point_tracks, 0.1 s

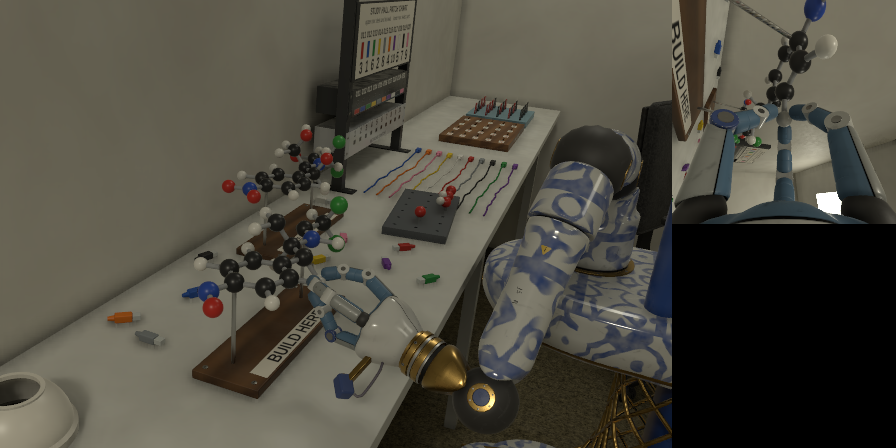R -20 82 870, -76 -47 45, 27 -86 -44, 18, tips 0 -16 144, 12 8 145, -16 10 146. Base. Camera 1306, 7 -93 -36
0: (392.7, 335.9, 0.815)
1: (316.0, 297.1, 0.878)
2: (323.4, 273.7, 0.861)
3: (0.000, -0.016, 0.144)
4: (0.012, 0.008, 0.145)
5: (-0.016, 0.010, 0.146)
base: (0.000, 0.000, 0.000)

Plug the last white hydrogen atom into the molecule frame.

0: (395.6, 337.6, 0.812)
1: (318.4, 298.8, 0.875)
2: (326.0, 275.0, 0.859)
3: (0.000, -0.017, 0.144)
